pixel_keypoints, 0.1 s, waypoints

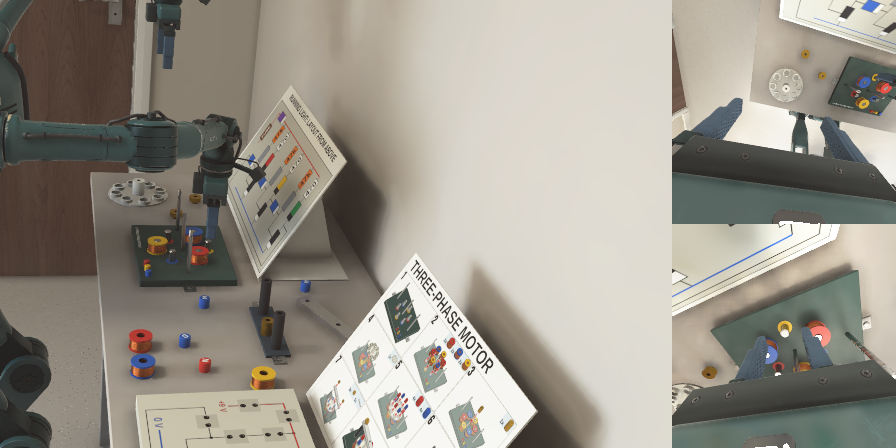R -256 6 1939, -14 90 41, 11 42 -90, 48. L -383 -376 2106, -13 90 40, 27 43 -86, 110. Base. Camera 896, 13 -90 -41

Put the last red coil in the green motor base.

R394444469390516470388537469 L332168500 B500500501
